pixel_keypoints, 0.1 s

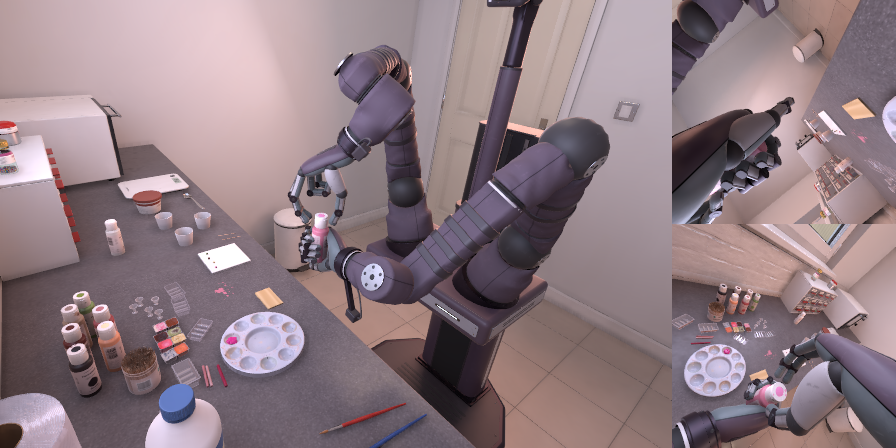R -32 -14 743, -4 88 46, -96 -17 22, 38, tips 15 15 139, 24 68 141, 6 68 141, -9 32 69, -22 32 63. L -111 60 792, -98 -7 19, -21 33 -92, 0, tips 73 -108 89, 22 -29 64, 6 -25 56, -11 -23 53, -26 -27 67. Camera 594, 5 -88 -47

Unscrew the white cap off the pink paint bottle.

R487401498493496486475482512t500499500i500500500m500500500r500500501l500500500 L502548500446543500449537500t498499500i501496495m500494499r500497495l500499496
